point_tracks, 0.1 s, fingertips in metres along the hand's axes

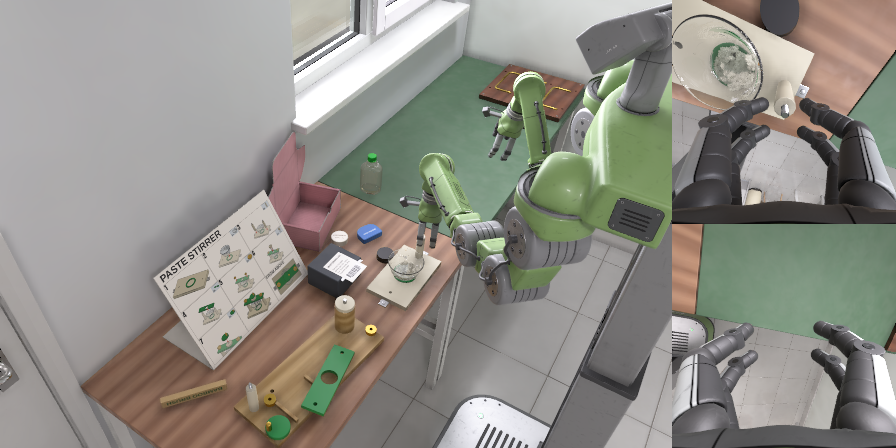R 499 -241 1783, -7 48 87, 28 -83 48, 66, tips 19 -41 147, 18 41 147, -18 41 147, -18 -41 146. L 269 40 1715, 0 74 67, 24 -65 72, 33, tips 19 24 146, 18 -25 147, -18 -25 147, -18 25 146. Base. Camera 1275, 0 -75 -67
0: (511.7, 119.0, 1.678)
1: (496.4, 154.9, 1.762)
2: (500.6, 133.3, 1.804)
3 thumb: (0.019, -0.041, 0.147)
4 index: (0.018, 0.041, 0.147)
5 middle: (-0.018, 0.041, 0.147)
6 ring: (-0.018, -0.041, 0.146)
10: (430.9, 205.4, 1.635)
11: (427.7, 230.7, 1.734)
12: (425.4, 242.8, 1.696)
13 thumb: (0.019, 0.024, 0.146)
14 index: (0.018, -0.025, 0.147)
15 middle: (-0.018, -0.025, 0.147)
16 ring: (-0.018, 0.025, 0.146)
base: (0.000, 0.000, 0.000)

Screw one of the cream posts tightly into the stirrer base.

0: (511.7, 119.1, 1.678)
1: (496.4, 154.9, 1.762)
2: (500.6, 133.3, 1.803)
3 thumb: (0.019, -0.041, 0.146)
5 middle: (-0.018, 0.042, 0.147)
10: (430.2, 203.3, 1.642)
11: (422.2, 228.7, 1.741)
12: (429.6, 240.5, 1.703)
15 middle: (-0.018, -0.024, 0.147)
